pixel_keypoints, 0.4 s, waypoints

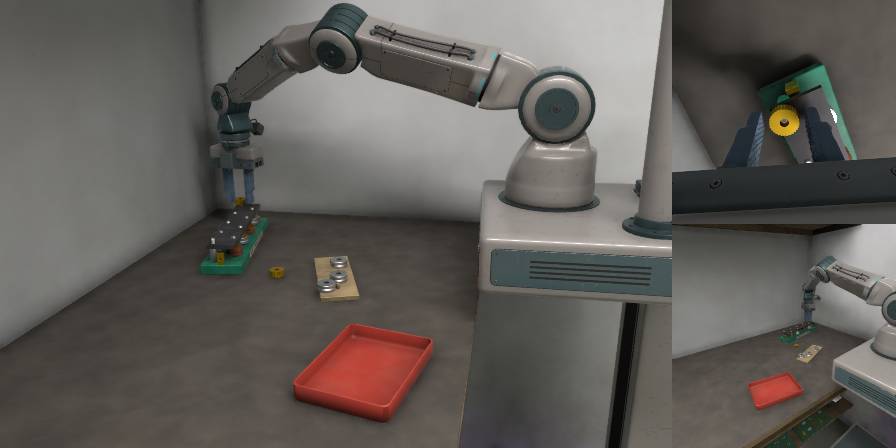R -219 -61 1434, 4 95 31, 92 9 -38, 38. Base. Camera 1252, -3 -95 -31

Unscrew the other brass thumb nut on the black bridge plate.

R399382500403455511405464488 B500500500
